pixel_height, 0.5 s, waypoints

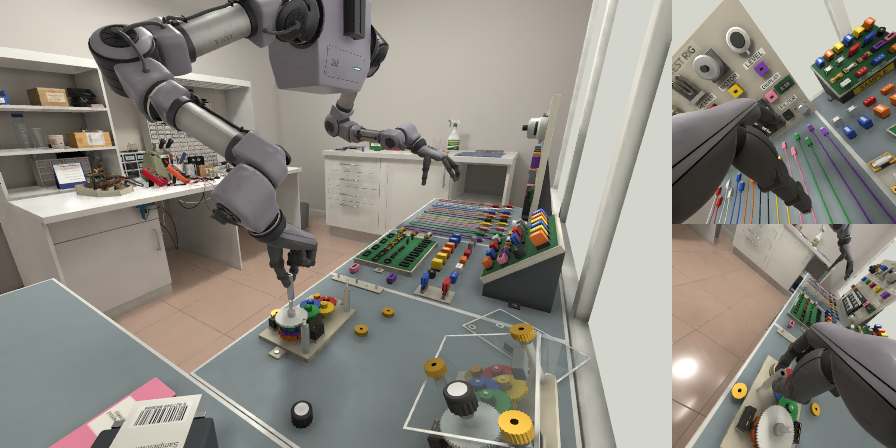R -95 295 546, 2 100 2, 54 -2 84, 0, tips 16 36 124, 21 58 126, 5 45 62, -12 43 56, -28 41 51. L 381 201 1116, 20 97 -13, -81 24 53, 96, tips 15 12 123, 26 -105 124, 5 -106 125, -16 -106 122, -40 -102 103. Base. Camera 391, 0 31 95, 100 1 0

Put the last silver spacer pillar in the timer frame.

R291293059500500500499t501507498i499493498m500500500r500500500l500500500 L438179189 B500500500
